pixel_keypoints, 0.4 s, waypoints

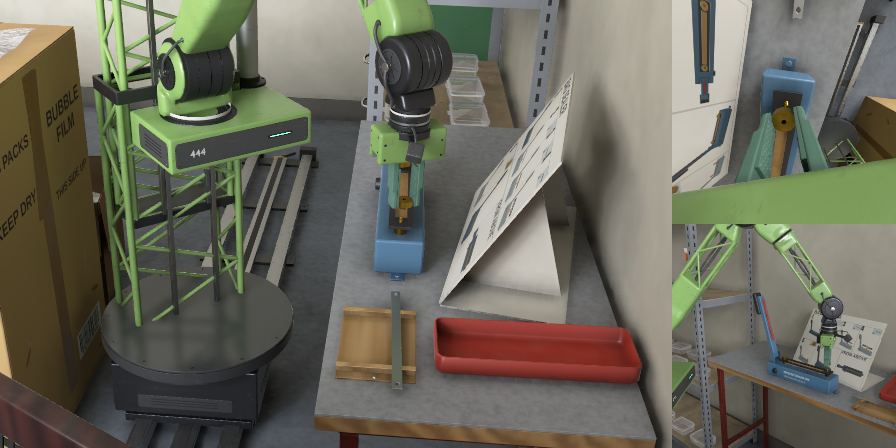R 110 -29 1467, -3 89 46, -95 11 -27, 25. Base. Camera 757, 2 -89 -46

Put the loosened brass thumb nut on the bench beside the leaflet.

R588345528593447522572444533
